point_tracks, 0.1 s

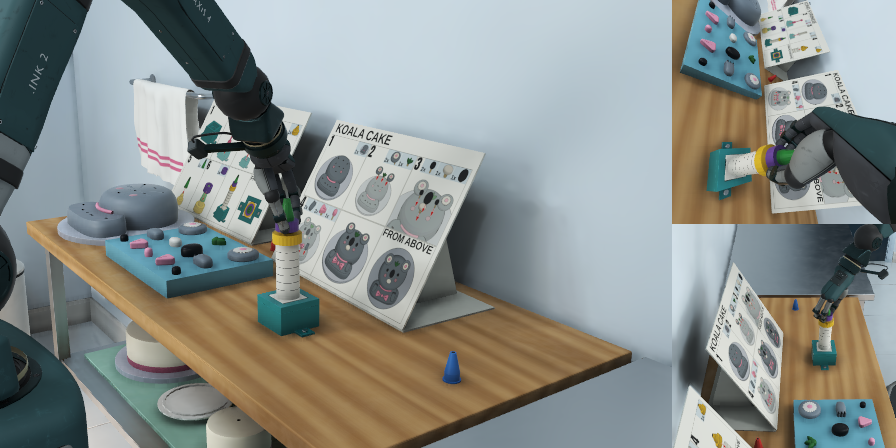R -76 -5 1210, 22 95 23, 14 -26 95, 28, tips 14 25 124, 22 68 125, 4 67 125. Base. Camera 1285, 1 -96 -27
0: (265.9, 142.5, 1.183)
1: (281.5, 223.7, 1.187)
2: (288.1, 215.5, 1.233)
3: (0.014, 0.025, 0.124)
4: (0.022, 0.068, 0.125)
5: (0.004, 0.067, 0.125)
base: (0.000, 0.000, 0.000)

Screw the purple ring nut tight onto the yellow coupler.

0: (279.1, 140.5, 1.181)
1: (281.4, 221.9, 1.195)
2: (290.1, 216.5, 1.225)
3: (0.017, 0.036, 0.122)
4: (0.021, 0.063, 0.124)
5: (0.004, 0.066, 0.124)
